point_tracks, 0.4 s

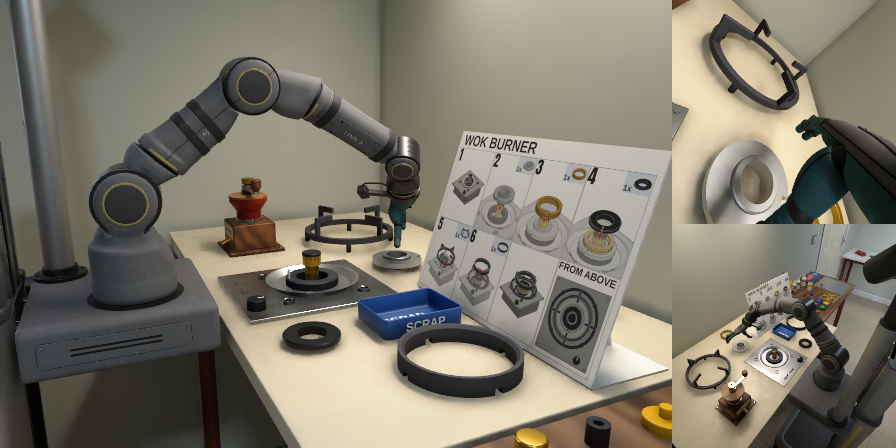R 132 33 1192, 4 97 25, 13 -25 96, 81, tips 13 -31 90, 18 109 90, 3 110 91. Base. Camera 1222, -1 -97 -23
0: (396.7, 182.9, 1.161)
1: (396.5, 245.7, 1.143)
2: (397.8, 232.3, 1.240)
3: (0.013, -0.031, 0.090)
4: (0.018, 0.109, 0.090)
5: (0.003, 0.110, 0.091)
base: (0.000, 0.000, 0.000)

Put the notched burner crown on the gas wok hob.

0: (395.0, 205.4, 1.167)
1: (395.3, 268.3, 1.149)
2: (395.6, 253.2, 1.245)
3: (0.013, -0.020, 0.097)
4: (0.018, 0.103, 0.094)
5: (0.003, 0.106, 0.093)
base: (0.000, 0.000, -0.001)
